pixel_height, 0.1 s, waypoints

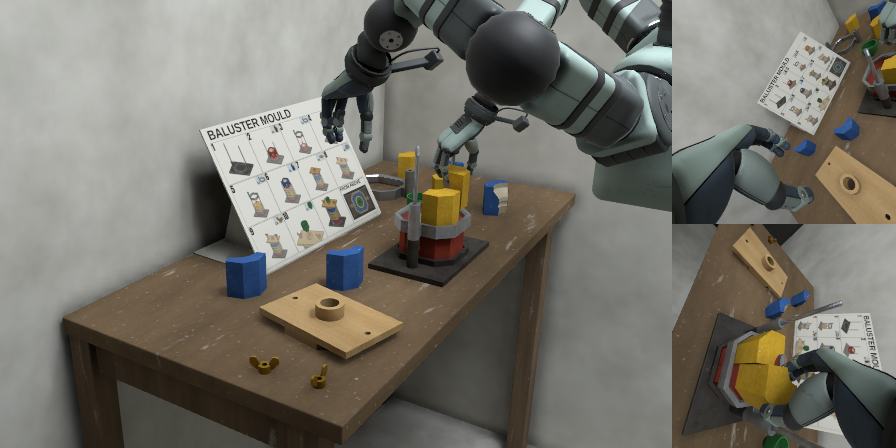R 240 421 1368, 12 95 29, -96 19 -22, 32, tips 12 16 104, 20 60 105, 5 61 105, -8 36 47. L 21 275 1056, 0 100 0, 61 1 -79, 53, tips 13 -7 105, 20 -72 106, 5 -72 105, -8 -34 55. Base. Camera 598, 0 36 93, 100 0 0

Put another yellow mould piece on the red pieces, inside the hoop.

R456176169500500500485t502520495i499492498m499491497r500500500 L348139323500501501501t500500500i500499500m500500500r500501500 B500500500
